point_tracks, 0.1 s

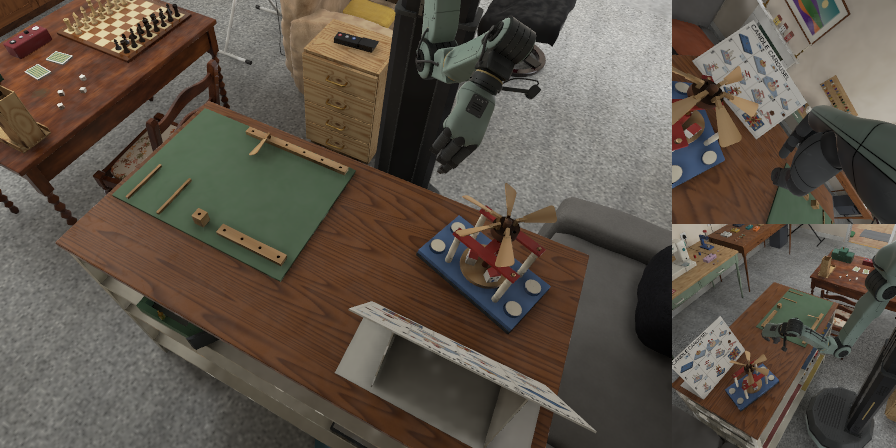R 237 -136 936, -33 53 78, -35 70 -63, 8, tips 19 36 148, 21 75 150, 8 52 90, -13 48 79. Base. Camera 1851, 2 -57 -82
0: (476.2, 121.0, 0.843)
1: (445.1, 156.7, 0.945)
2: (442.6, 164.5, 0.927)
3: (0.019, 0.036, 0.148)
4: (0.021, 0.075, 0.150)
5: (0.008, 0.052, 0.090)
6: (-0.013, 0.048, 0.079)
base: (0.000, 0.000, 0.000)

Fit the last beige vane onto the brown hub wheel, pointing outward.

0: (452.5, 115.1, 0.857)
1: (424.5, 147.8, 0.963)
2: (419.6, 154.9, 0.946)
4: (0.020, 0.075, 0.150)
